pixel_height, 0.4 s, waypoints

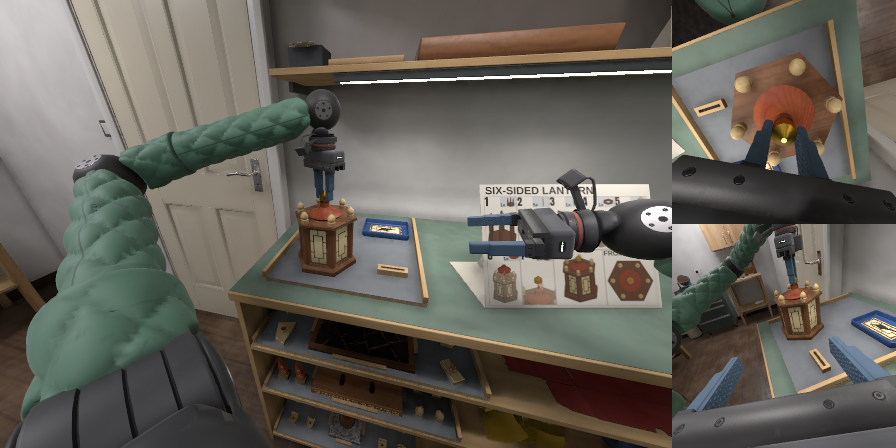R 268 203 381, -86 26 43, 45 0 89, 110. L -32 196 595, 0 100 0, -71 0 70, 29. Base. Camera 419, 0 43 90, 100 0 0

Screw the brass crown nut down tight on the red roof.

R475232217 L324194224500493500513 B500500500
